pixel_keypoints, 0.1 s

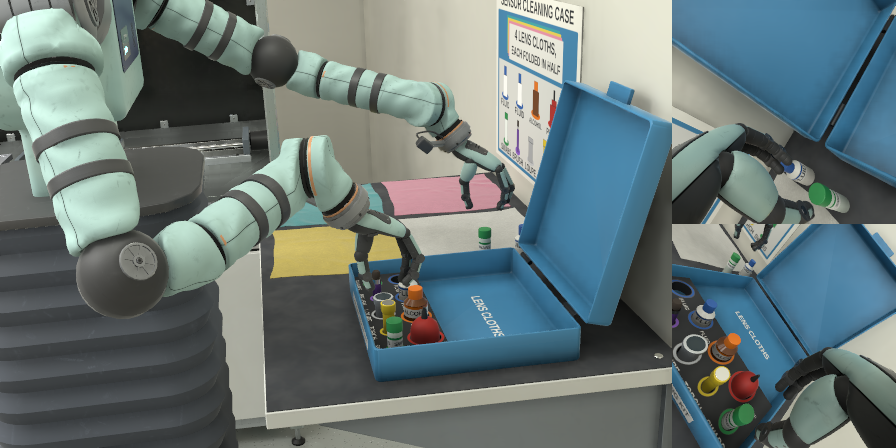R 70 76 1108, 9 94 32, 95 -18 27, 36, tips 12 15 105, 17 63 105, 4 63 105. L 263 -37 1437, 7 94 34, -98 -1 22, 40, tips 12 -13 104, 18 -65 105, 4 -66 105. Base. Camera 591, -7 -94 -34

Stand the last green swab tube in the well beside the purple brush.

R543446490528579489567564495t500500500i500500500m500500500 L646369500629467500666468500t500500500i500500500m500500500 B500500500
